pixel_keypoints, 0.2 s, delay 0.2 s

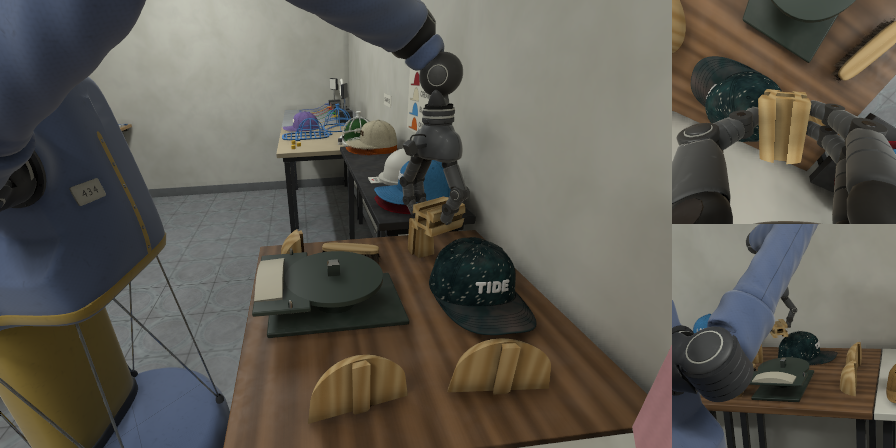R 204 -32 757, 5 92 40, -53 -31 79, 54, tips 0 -39 176, 15 38 178, -15 37 178. Base. Camera 469, -3 -90 -42

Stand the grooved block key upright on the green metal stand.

R576402456588493480561485444t500519495i500483496m500484496 B500500500
